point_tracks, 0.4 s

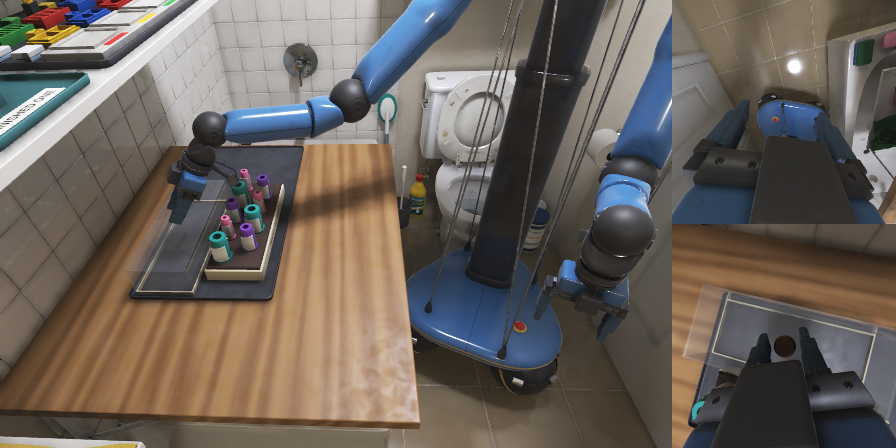R -376 -28 935, -50 77 40, -36 -60 71, 42. L 426 177 728, 4 75 66, -89 -27 37, 94. Camera 683, -4 -75 -66
0: (192.8, 168.7, 0.887)
1: (175.7, 218.8, 0.913)
2: (173.7, 203.4, 0.957)
10: (594.1, 276.2, 0.649)
11: (535.2, 309.0, 0.749)
12: (604.4, 331.6, 0.707)

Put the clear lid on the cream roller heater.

0: (193.5, 169.4, 0.889)
1: (175.9, 216.6, 0.922)
2: (174.6, 206.6, 0.951)
10: (594.3, 276.1, 0.649)
11: (535.4, 309.0, 0.749)
12: (604.5, 331.5, 0.707)
